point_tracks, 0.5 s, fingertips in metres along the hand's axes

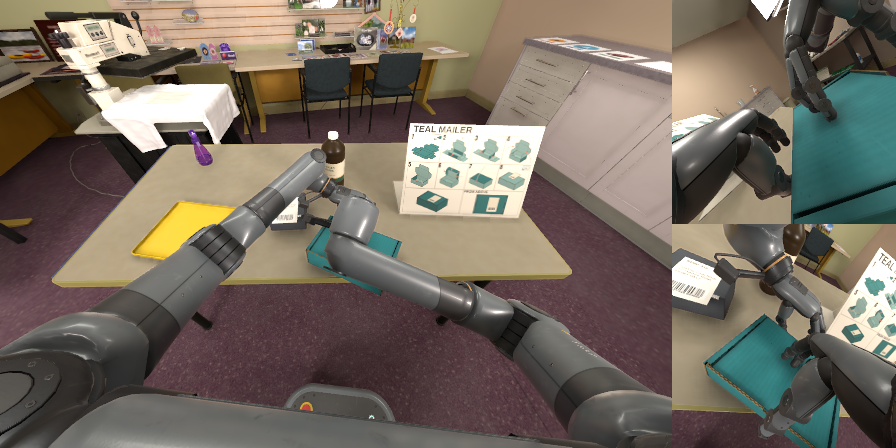R 28 68 601, -14 74 66, 36 -58 73, 90, tips 17 -7 123, 28 100 125, 6 98 124, -17 101 121. L 77 -4 717, 38 71 59, -87 6 49, 46, tips 17 -16 124, 26 -77 125, 6 -78 124, -15 -78 121. Base. Head 6 49. Camera 1310, 0 -66 -75
0: (354.3, 214.2, 0.522)
1: (338.2, 262.9, 0.561)
2: (351.6, 235.5, 0.641)
3 thumb: (0.017, -0.007, 0.123)
4 index: (0.028, 0.100, 0.125)
5 middle: (0.006, 0.098, 0.124)
6 ring: (-0.017, 0.101, 0.121)
10: (345.7, 192.2, 0.646)
11: (349.8, 222.4, 0.733)
12: (368.7, 221.1, 0.701)
13 thumb: (0.017, -0.016, 0.124)
14 index: (0.026, -0.077, 0.125)
15 middle: (0.006, -0.078, 0.124)
16 ring: (-0.015, -0.078, 0.121)
base: (0.000, 0.000, 0.000)
head: (0.097, 0.850)

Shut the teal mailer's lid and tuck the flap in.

0: (360.4, 220.2, 0.493)
1: (346.8, 268.5, 0.548)
2: (356.9, 233.8, 0.620)
3 thumb: (0.017, -0.008, 0.123)
4 index: (0.028, 0.101, 0.124)
5 middle: (0.006, 0.103, 0.124)
6 ring: (-0.018, 0.101, 0.121)
10: (345.4, 172.2, 0.606)
11: (349.7, 206.7, 0.693)
12: (370.0, 203.4, 0.665)
13 thumb: (0.016, -0.016, 0.124)
15 middle: (0.006, -0.077, 0.124)
head: (0.095, 0.849)
